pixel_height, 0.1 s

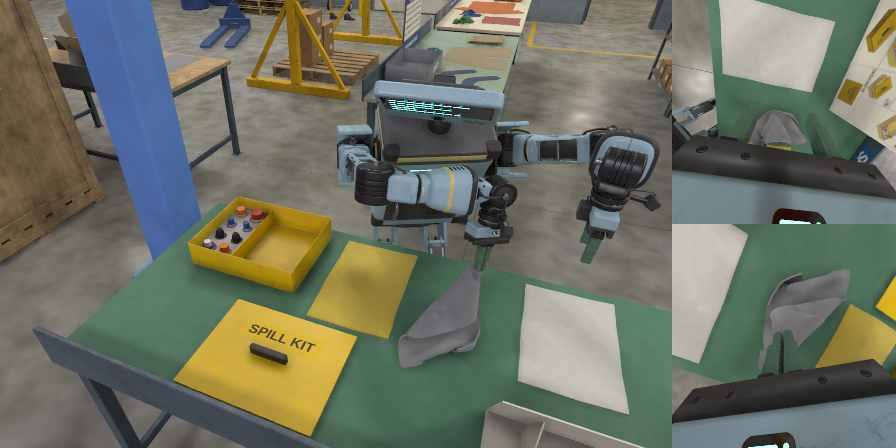R 374 786 877, -11 96 -25, -94 -19 -30, 2. L 559 638 769, -1 100 1, -40 1 -92, 64. Base. Camera 996, -1 59 81, 100 1 0

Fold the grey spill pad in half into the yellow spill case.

R479265209500502500499 L586247358500500500499 B500500500
